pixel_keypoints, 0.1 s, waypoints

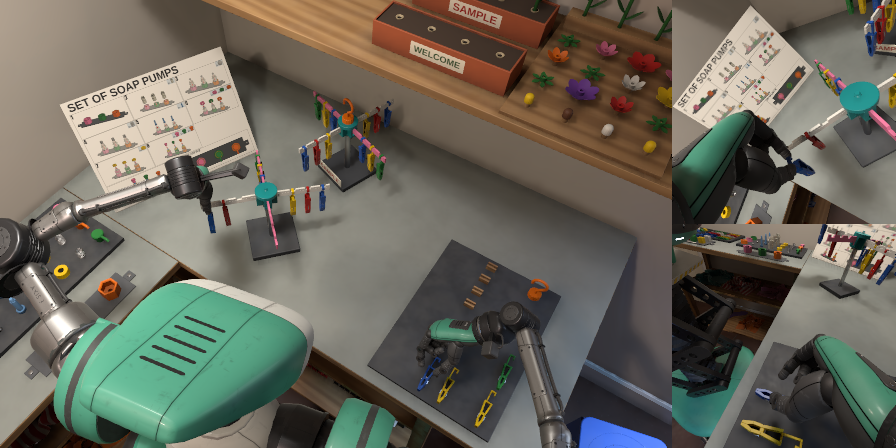R 195 295 1157, -29 83 48, -82 -48 32, 9, tips 15 29 124, 15 64 126, 7 44 74, -10 41 66, -21 39 59. L -279 -41 1204, 1 63 77, 24 75 -62, 0, tips 15 -36 124, 16 -57 126, 6 -45 62, -10 -42 56, -22 -42 51. Base. Camera 1181, 0 -58 -82

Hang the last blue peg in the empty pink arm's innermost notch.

R614652514596720514587711512t500499500i501498500m500499500r500500499l500500500 L360414519370475520370468516t501488496i502512496m500500500r500501501l501501500 B500500500
